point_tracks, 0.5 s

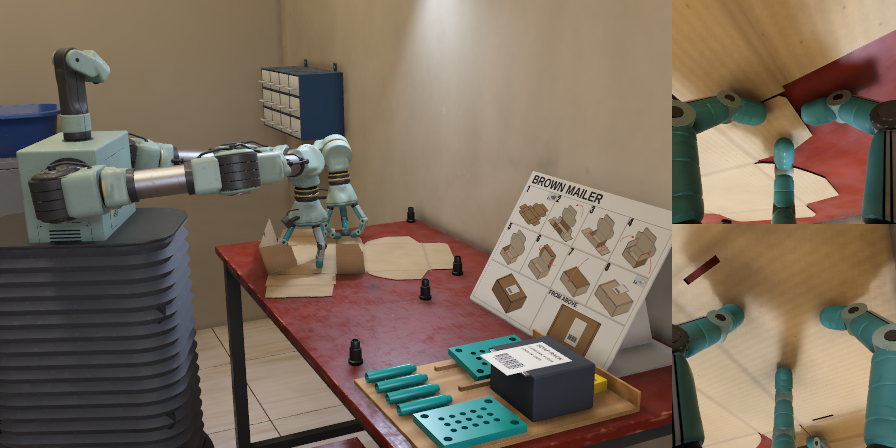R -63 84 1933, 5 96 27, -50 -21 84, 72, tips 0 -45 147, 37 20 146, -39 22 147. L 28 38 2149, 12 98 13, 2 -13 99, 32, tips 0 24 132, 21 -12 131, -21 -12 132. Base. Camera 604, -3 -96 -26
0: (306.5, 209.9, 1.901)
1: (318.3, 261.5, 1.894)
2: (300.8, 252.3, 1.972)
3: (0.000, -0.045, 0.147)
4: (0.037, 0.020, 0.146)
5: (-0.039, 0.022, 0.147)
10: (340.0, 193.5, 2.134)
11: (345.2, 235.3, 2.175)
12: (345.2, 238.1, 2.124)
13: (0.000, 0.024, 0.132)
14: (0.021, -0.012, 0.131)
15: (-0.021, -0.012, 0.132)
base: (0.000, 0.000, 0.000)

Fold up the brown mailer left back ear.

0: (305.9, 217.9, 1.906)
1: (320.3, 269.5, 1.894)
2: (301.1, 260.0, 1.981)
4: (0.048, 0.033, 0.150)
5: (-0.039, 0.023, 0.147)
10: (340.7, 194.4, 2.125)
11: (345.7, 236.8, 2.164)
12: (345.7, 239.1, 2.112)
13: (0.000, 0.024, 0.133)
14: (0.021, -0.013, 0.133)
base: (0.000, 0.000, -0.001)
